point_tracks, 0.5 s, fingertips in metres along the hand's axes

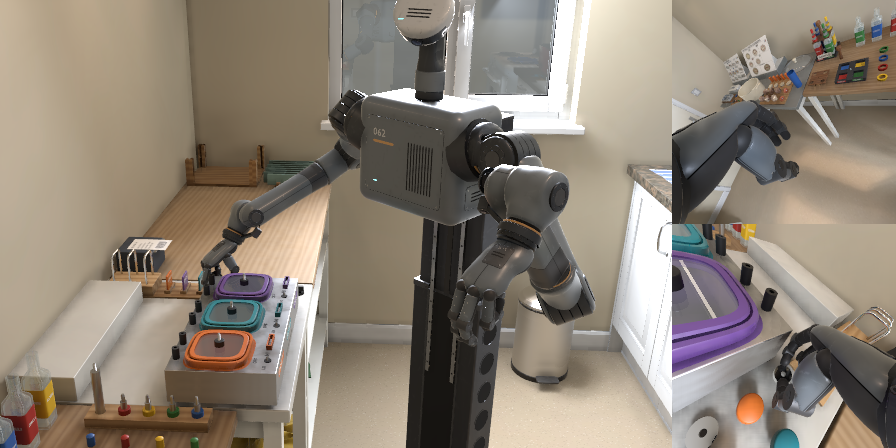R -317 180 1950, 11 97 21, -89 19 -41, 10, tips 17 27 108, 25 63 109, 6 44 66, -13 41 58. L 210 155 1058, -1 93 37, 72 -25 65, 36, tips 17 -20 124, 26 -73 124, 6 -73 124, -13 -40 67. Base. Camera 1767, 1 -93 -36
0: (213.8, 246.4, 1.925)
1: (225.4, 287.2, 1.956)
2: (214.8, 289.7, 1.944)
3 thumb: (0.017, 0.027, 0.108)
4 index: (0.025, 0.063, 0.109)
5 middle: (0.006, 0.044, 0.066)
6 ring: (-0.013, 0.041, 0.058)
10: (482.9, 253.2, 1.014)
11: (486.5, 320.2, 1.076)
12: (464.5, 333.1, 1.040)
13 thumb: (0.017, -0.020, 0.124)
14 index: (0.026, -0.073, 0.124)
15 middle: (0.006, -0.073, 0.124)
16 ring: (-0.013, -0.040, 0.067)
base: (0.000, 0.000, 0.000)

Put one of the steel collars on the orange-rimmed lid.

0: (212.1, 223.9, 1.867)
1: (222.2, 266.7, 1.896)
2: (215.1, 268.3, 1.888)
3 thumb: (0.018, 0.031, 0.106)
4 index: (0.026, 0.059, 0.108)
6 ring: (-0.013, 0.042, 0.057)
10: (483.1, 253.3, 1.013)
11: (486.8, 320.2, 1.076)
12: (464.6, 333.3, 1.039)
13 thumb: (0.016, -0.021, 0.124)
15 middle: (0.006, -0.074, 0.124)
